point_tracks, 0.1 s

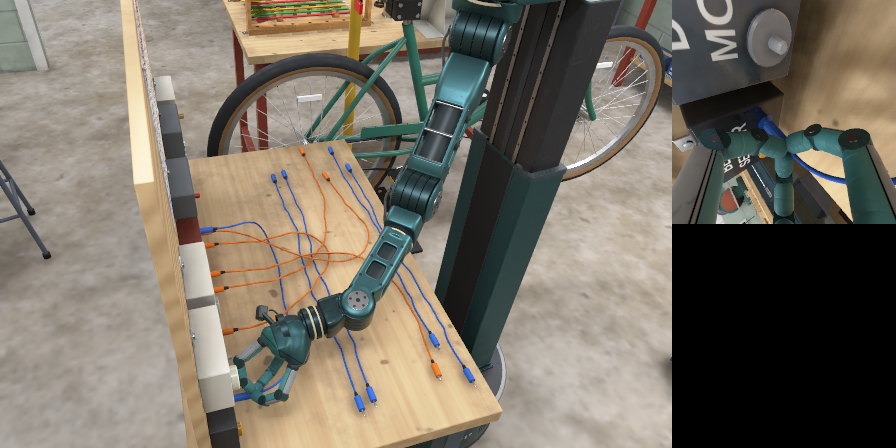R -151 301 973, -58 81 -2, 76 55 34, 1, tips 0 -6 133, 9 5 137, -9 5 137. Base. Camera 938, 5 -75 -66
0: (288.6, 339.0, 0.975)
1: (243.8, 392.2, 0.969)
2: (253.5, 397.6, 0.976)
3: (0.000, -0.006, 0.133)
4: (0.009, 0.005, 0.137)
5: (-0.009, 0.005, 0.137)
base: (0.000, 0.000, 0.000)

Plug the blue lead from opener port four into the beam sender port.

0: (280.9, 339.6, 0.972)
1: (235.8, 393.0, 0.965)
2: (245.2, 398.2, 0.972)
3: (0.000, -0.002, 0.131)
4: (-0.005, -0.003, 0.126)
5: (0.005, -0.003, 0.126)
